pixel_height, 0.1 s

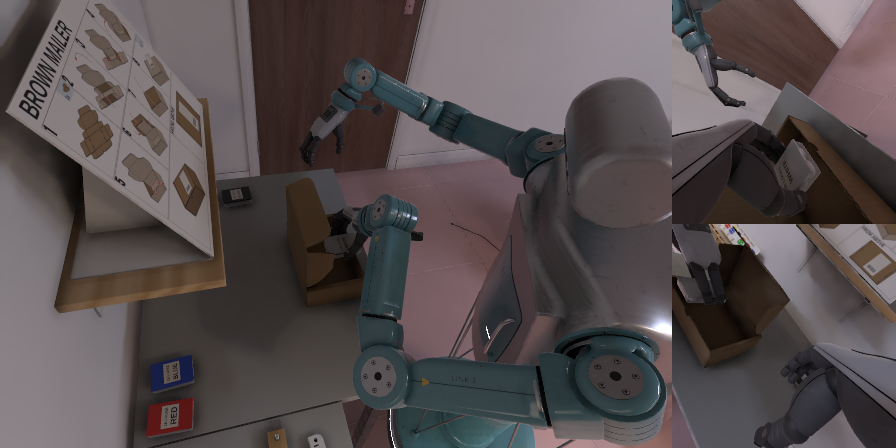R 28 659 850, 4 100 3, -83 5 -56, 74, tips 15 3 124, 21 92 125, 4 92 125. L 79 713 595, -29 95 -10, 29 -1 -96, 48, tips 15 -15 124, 21 -78 125, 4 -79 125. Base. Camera 822, 6 73 68, 100 -9 0

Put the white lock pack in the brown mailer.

R324155163500500500501t500500500i500500500m500500500 L334230104501501502485t501490498i500506499m500505499 B500500500
